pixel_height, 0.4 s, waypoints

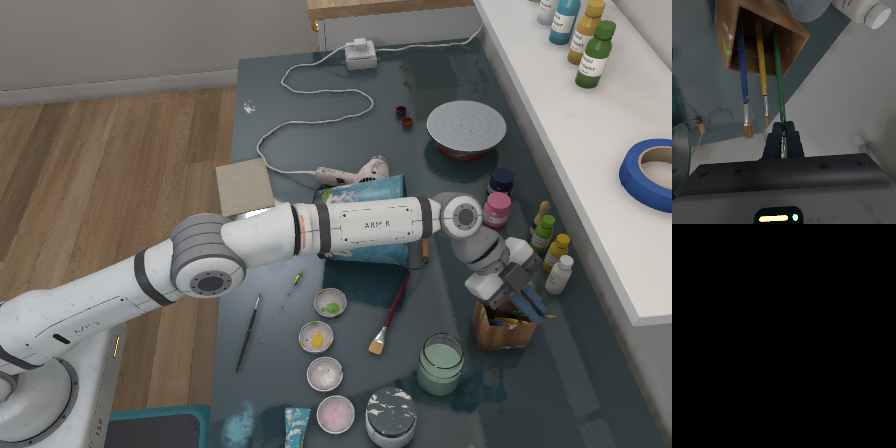R 285 770 435, 63 67 -40, 73 -34 59, 6. Camera 947, -4 77 64, 100 6 0

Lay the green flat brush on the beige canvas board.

R521289247501500498494
